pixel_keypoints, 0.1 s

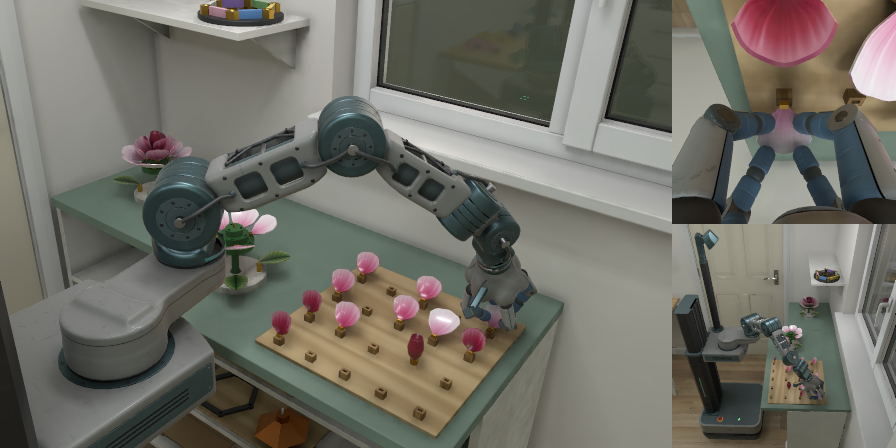R 310 163 1249, 23 62 75, -19 -73 66, 34, tips 0 -26 158, 26 0 158, 0 28 158, -27 0 157. Base. Camera 771, 4 -88 -47

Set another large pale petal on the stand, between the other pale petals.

R657574496665637502657611493t500525486i465500478m500463478r536500479 B500500500
